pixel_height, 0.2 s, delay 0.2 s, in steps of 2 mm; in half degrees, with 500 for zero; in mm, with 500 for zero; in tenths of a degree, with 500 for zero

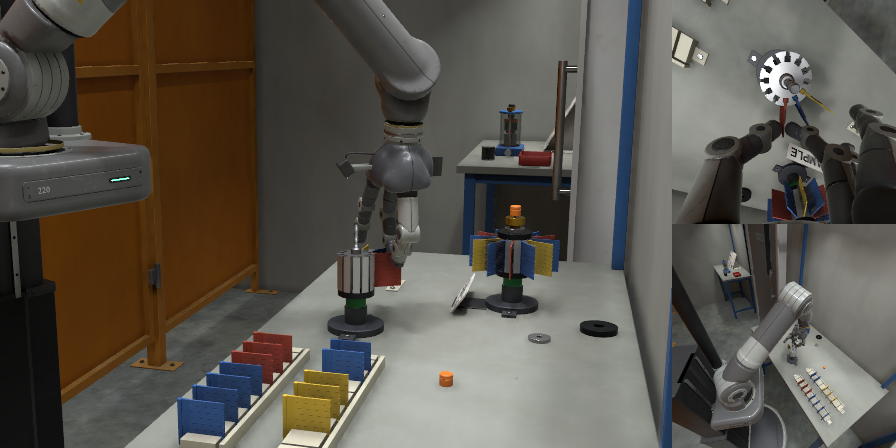R 95 310 1340, -4 99 11, -24 -12 96, 3, tips 0 -15 175, 30 94 176, 0 11 178, -30 95 177. Base. Camera 1296, 0 20 98, 100 0 0

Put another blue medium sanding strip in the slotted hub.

R395240500500500500509t500496500i500519490m500506500r500519489
